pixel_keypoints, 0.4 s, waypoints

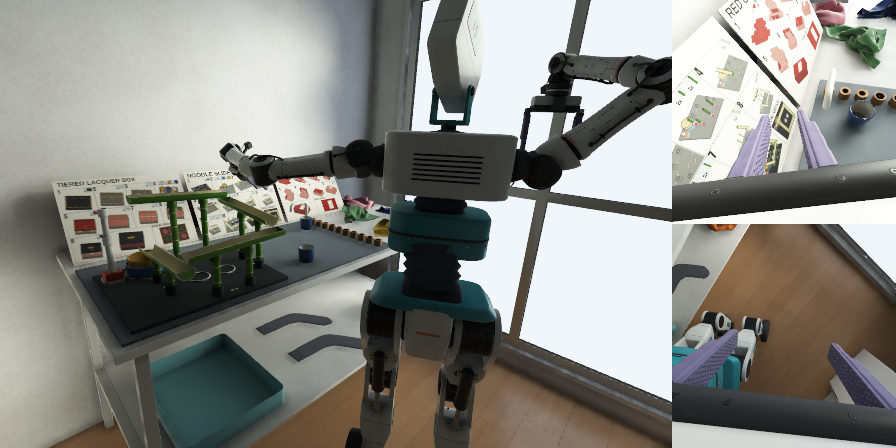R 684 -241 1115, -3 96 28, 97 10 -24, 128. L -336 -169 1536, 28 40 87, 92 14 -36, 38. Base. Camera 1285, 3 -96 -28

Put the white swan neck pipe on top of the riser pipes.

R715331500 L440428566459449549451448557 B500500500
